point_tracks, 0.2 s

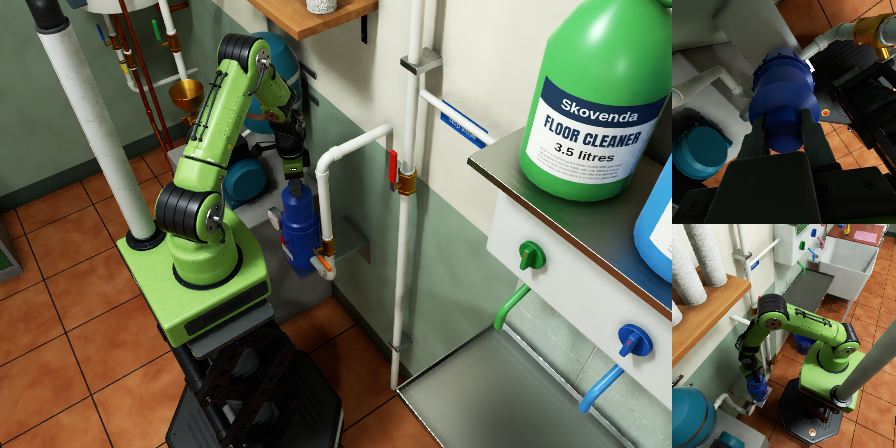R -109 -101 1542, 5 67 74, 15 73 -67, 36. Camera 1371, -5 -67 -74
0: (289.9, 152.1, 1.453)
1: (293.5, 178.8, 1.561)
2: (295.7, 193.1, 1.523)

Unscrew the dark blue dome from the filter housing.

0: (289.8, 151.8, 1.453)
1: (292.5, 183.6, 1.548)
2: (296.5, 187.7, 1.537)
